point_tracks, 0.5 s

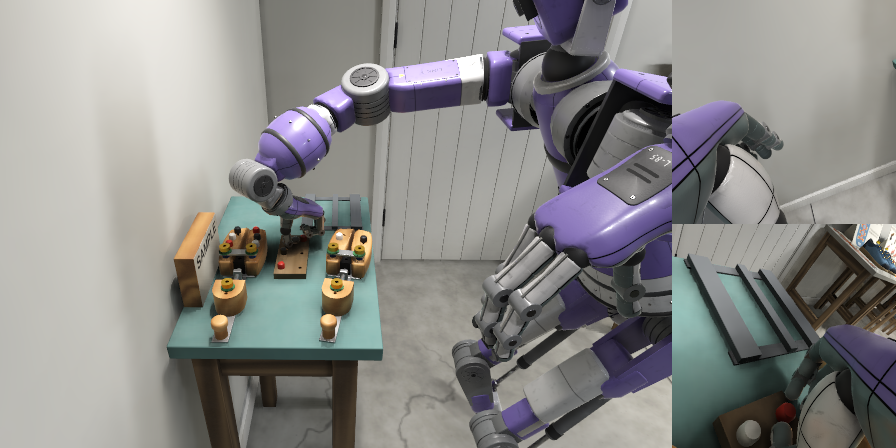R -69 38 1015, 4 83 55, 80 -36 48, 13, tips 17 27 106, 17 66 108, 7 44 74, -10 40 66. L 171 67 353, 0 85 52, 99 -9 14, 96, tips 15 12 123, 21 -106 124, 4 -106 125, -13 -107 122. Base. Camera 573, 0 -85 -52
0: (298.9, 193.1, 0.948)
1: (297.2, 243.4, 1.007)
2: (309.6, 237.8, 1.023)
3: (0.017, 0.027, 0.106)
4: (0.017, 0.066, 0.108)
5: (0.007, 0.044, 0.074)
6: (-0.010, 0.040, 0.066)
10: (607.5, 167.3, 0.290)
11: (627.7, 302.9, 0.361)
12: (488.0, 320.3, 0.345)
13: (0.015, 0.012, 0.123)
14: (0.021, -0.106, 0.124)
15: (0.004, -0.106, 0.125)
16: (-0.013, -0.107, 0.122)
base: (0.000, 0.000, 0.000)

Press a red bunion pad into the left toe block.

0: (298.9, 193.2, 0.949)
1: (299.2, 242.6, 1.009)
2: (307.7, 238.7, 1.020)
3: (0.018, 0.032, 0.106)
4: (0.019, 0.056, 0.108)
10: (607.0, 167.1, 0.290)
11: (627.3, 302.7, 0.361)
12: (487.6, 320.1, 0.345)
